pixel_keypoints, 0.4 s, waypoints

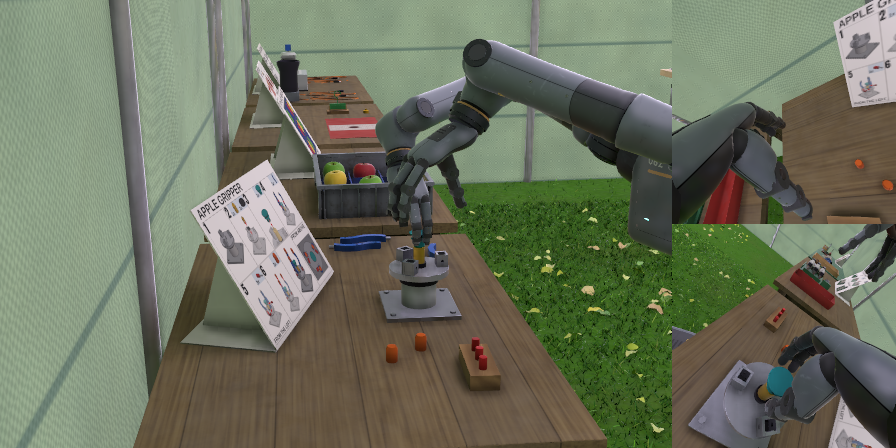R 166 16 1630, 9 95 31, 6 31 -95, 51, tips 17 13 124, 27 80 125, 6 80 125, -13 40 65. L 147 -30 1293, 2 96 29, 92 -13 36, 96, tips 17 13 122, 29 -106 123, 6 -107 125, -18 -107 121. Base. Camera 1510, -2 -96 -29

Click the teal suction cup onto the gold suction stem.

R577419499578495500585513497t500500500i500501500m500500500r500500500 B500500500
